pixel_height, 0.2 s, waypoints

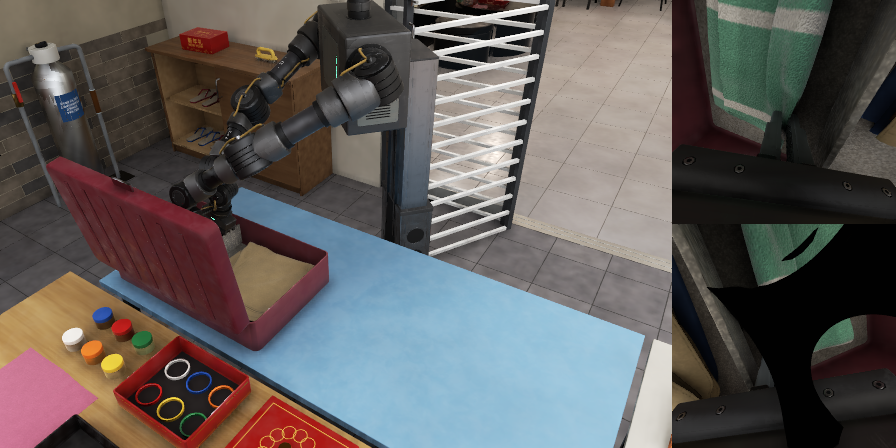R -431 1055 1409, -29 95 11, -76 -30 57, 7. L -527 1054 1283, -32 94 6, 76 30 -58, 8. Base. Camera 1104, -2 58 81, 100 3 0

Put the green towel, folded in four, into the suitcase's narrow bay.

R214238049497499495497 L177264050497498496498 B500500500
